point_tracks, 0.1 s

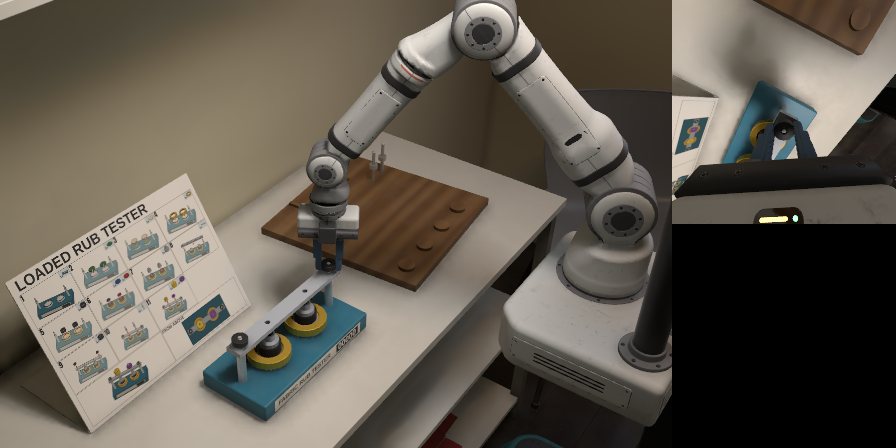R -14 73 1705, 0 81 59, 100 3 -4, 27. Base. Camera 1203, 1 -81 -58
0: (327.5, 209.8, 1.635)
1: (315.3, 260.9, 1.706)
2: (339.9, 261.8, 1.704)
base: (0.000, 0.000, 0.000)

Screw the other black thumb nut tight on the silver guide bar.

0: (328.1, 209.5, 1.636)
1: (319.3, 257.9, 1.714)
2: (336.1, 264.2, 1.699)
